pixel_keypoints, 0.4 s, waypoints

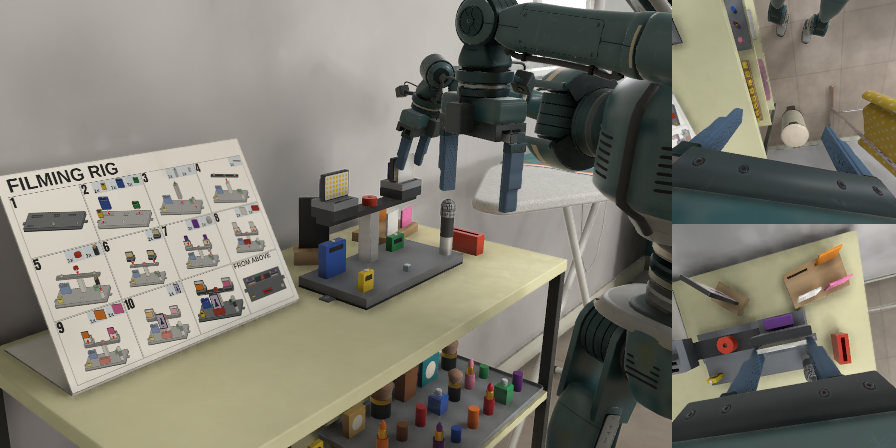R 163 -139 1532, -23 86 45, 65 -21 73, 58. L 179 -42 880, -1 96 29, 46 26 -85, 110. Base. Camera 534, 1 -96 -29

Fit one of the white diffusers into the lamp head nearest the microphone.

R587331500561410498583402503 L645308500
